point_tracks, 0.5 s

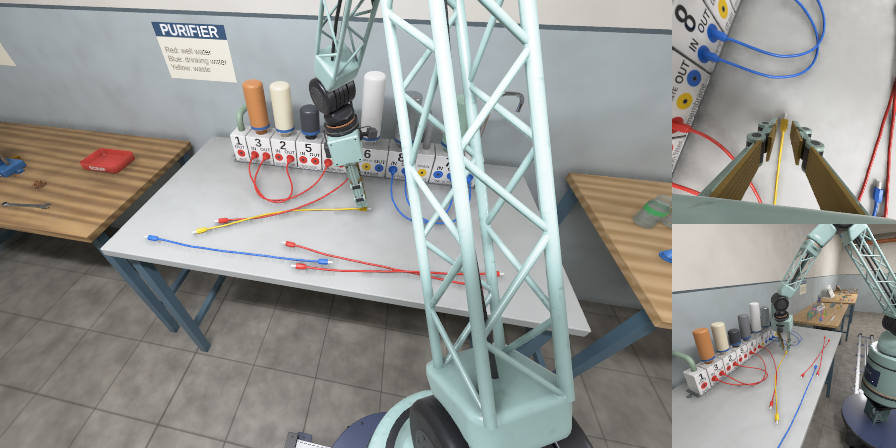R 78 -85 929, 26 69 68, -2 70 -71, 27. Base. Head -24 45. Camera 651, 0 -71 -70
0: (351.4, 164.8, 0.848)
1: (359.4, 191.4, 0.946)
2: (360.0, 200.9, 0.912)
base: (0.000, 0.000, 0.000)
head: (-0.418, 0.781)

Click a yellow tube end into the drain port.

0: (350.7, 173.6, 0.869)
1: (358.6, 198.8, 0.966)
2: (359.1, 208.4, 0.933)
